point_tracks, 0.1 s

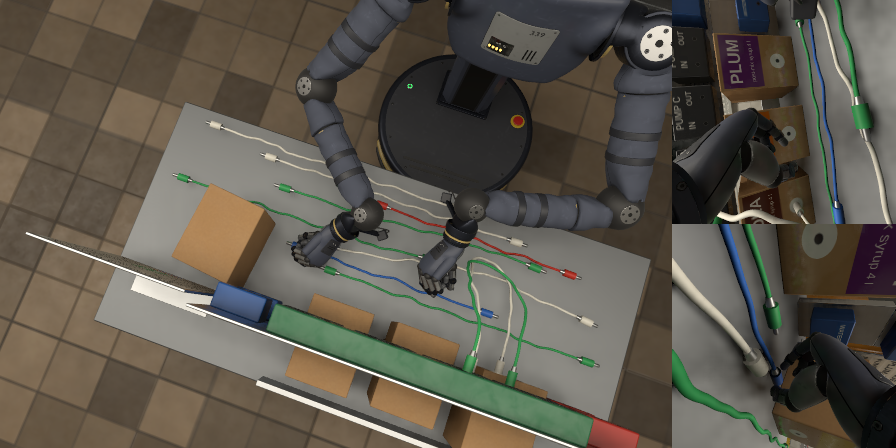R -90 55 1337, -68 -13 72, -33 93 -15, 14, tips 15 26 124, 15 68 125, 7 44 74, -10 40 66, -21 39 60. L 240 148 1241, 30 79 54, 92 -38 4, 14, tips 15 -26 124, 15 -67 125, 6 -43 74, -10 -40 66, -22 -39 60. Base. Camera 1345, -2 -16 -99
0: (331.7, 254.0, 1.251)
1: (300.8, 238.8, 1.339)
2: (296.0, 252.0, 1.334)
3: (0.015, 0.026, 0.124)
4: (0.015, 0.068, 0.125)
5: (0.007, 0.044, 0.074)
6: (-0.010, 0.040, 0.066)
7: (-0.021, 0.039, 0.060)
10: (429.6, 247.7, 1.177)
11: (447.3, 285.0, 1.242)
12: (433.6, 290.8, 1.241)
13: (0.015, -0.026, 0.124)
14: (0.015, -0.067, 0.125)
15: (0.006, -0.043, 0.074)
16: (-0.010, -0.040, 0.066)
17: (-0.022, -0.039, 0.060)
base: (0.000, 0.000, 0.000)

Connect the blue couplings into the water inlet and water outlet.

0: (331.8, 254.2, 1.256)
1: (301.0, 239.3, 1.345)
2: (296.2, 252.3, 1.340)
4: (0.015, 0.067, 0.125)
5: (0.006, 0.044, 0.074)
10: (429.6, 247.8, 1.176)
11: (447.4, 285.0, 1.242)
12: (433.6, 290.9, 1.240)
13: (0.015, -0.027, 0.125)
14: (0.015, -0.068, 0.125)
15: (0.006, -0.043, 0.075)
17: (-0.021, -0.039, 0.060)
